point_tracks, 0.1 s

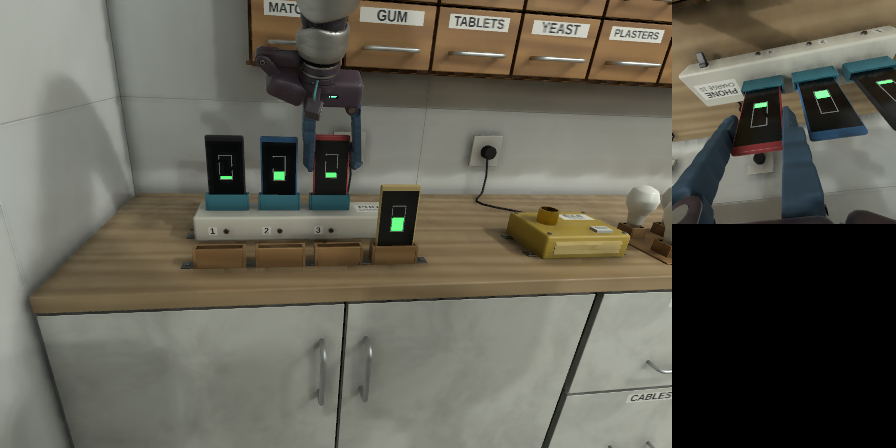R -45 -123 771, -10 66 75, -99 1 -14, 74. Camera 1206, 5 -92 -38
0: (316.0, 107.4, 0.681)
1: (335.4, 161.0, 0.777)
2: (288.2, 160.4, 0.764)

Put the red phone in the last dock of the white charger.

0: (316.0, 110.4, 0.683)
1: (331.6, 163.4, 0.778)
2: (292.1, 162.9, 0.767)
